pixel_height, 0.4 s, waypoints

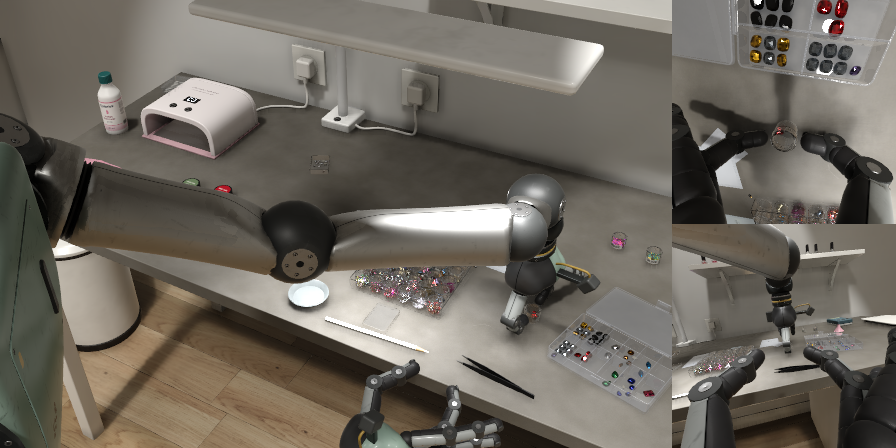R 85 764 667, 64 -18 74, 76 6 -65, 42, tips 0 -30 145, 23 102 129, 0 29 146, -23 99 132. L 264 851 878, 10 99 12, -66 16 -73, 31, tips 0 26 129, 23 -102 130, 0 -23 130, -23 -99 132. Camera 860, -3 60 80, 100 4 0

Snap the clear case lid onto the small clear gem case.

R428383095t500500500i500500501m500501500r500504496 L531305025500501500514t500508501i500499499m500492500r500496497
